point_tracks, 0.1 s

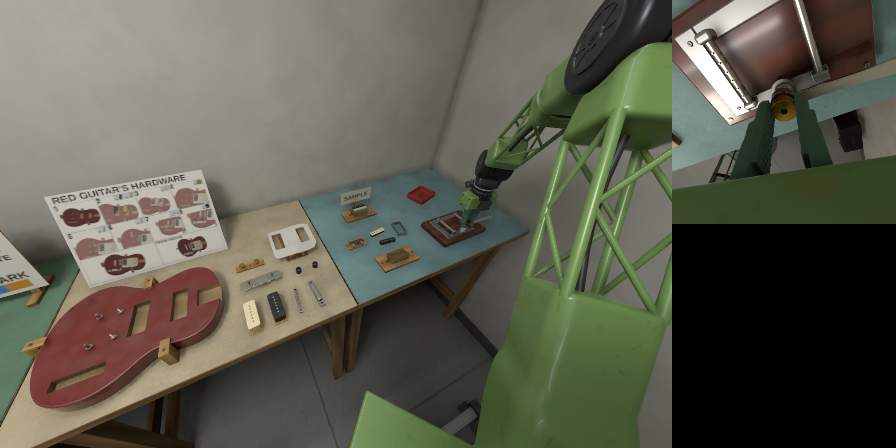R 504 -3 869, 0 76 65, 97 -17 19, 23. Base. Camera 635, 0 -76 -65
0: (477.8, 196.3, 0.790)
1: (460.1, 223.0, 0.865)
2: (469.7, 221.2, 0.873)
base: (0.000, 0.000, 0.000)

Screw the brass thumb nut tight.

0: (477.8, 196.3, 0.790)
1: (456.8, 223.6, 0.862)
2: (472.9, 220.6, 0.875)
